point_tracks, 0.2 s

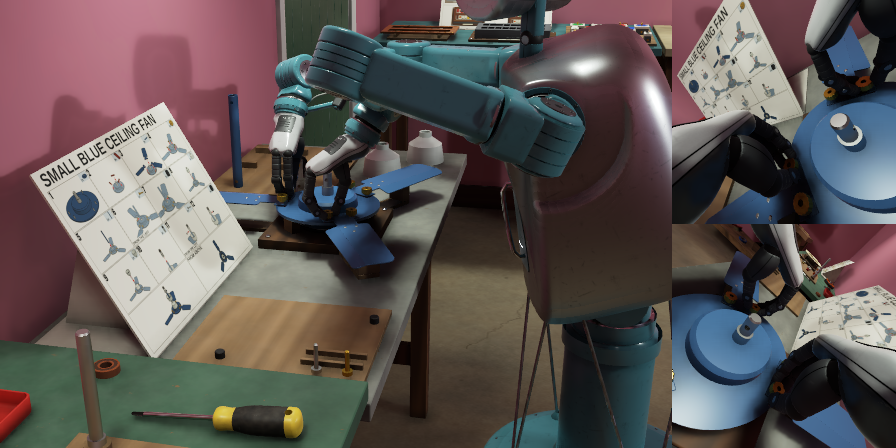R -89 -70 1695, 2 93 37, -31 36 -88, 10, tips 15 34 124, 23 61 125, 6 59 124. L -14 -25 1574, 2 93 35, 93 -15 34, 10, tips 15 -34 123, 24 -59 125, 6 -59 124. Base. Camera 616, -2 -93 -36
0: (286.0, 125.3, 1.651)
1: (291.1, 183.8, 1.708)
2: (285.4, 189.0, 1.682)
3: (0.015, 0.034, 0.124)
4: (0.023, 0.061, 0.125)
5: (0.006, 0.059, 0.124)
10: (325.5, 143.4, 1.532)
11: (334.9, 207.7, 1.580)
12: (319.3, 210.1, 1.569)
13: (0.015, -0.034, 0.123)
14: (0.024, -0.059, 0.125)
15: (0.006, -0.059, 0.124)
base: (0.000, 0.000, 0.000)

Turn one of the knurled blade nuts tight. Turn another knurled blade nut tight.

0: (285.5, 124.8, 1.650)
1: (291.4, 184.7, 1.700)
2: (284.3, 187.5, 1.686)
3: (0.018, 0.058, 0.114)
4: (0.021, 0.049, 0.121)
5: (0.006, 0.050, 0.120)
10: (324.8, 142.9, 1.530)
11: (332.0, 208.2, 1.574)
12: (320.7, 208.5, 1.574)
13: (0.017, -0.056, 0.114)
14: (0.022, -0.048, 0.120)
15: (0.005, -0.049, 0.120)
